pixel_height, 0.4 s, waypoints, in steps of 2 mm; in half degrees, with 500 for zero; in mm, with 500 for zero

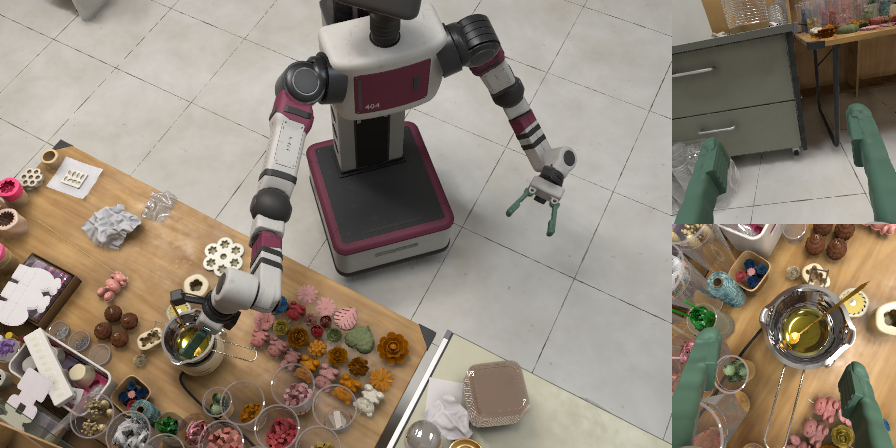R -355 1295 457, -52 85 -8, 26 25 93, 100. L 431 1541 827, -50 7 -86, -87 -9 49, 100. Camera 2018, -5 88 48, 100 5 0

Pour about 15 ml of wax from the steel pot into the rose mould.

R200332353 L528223230
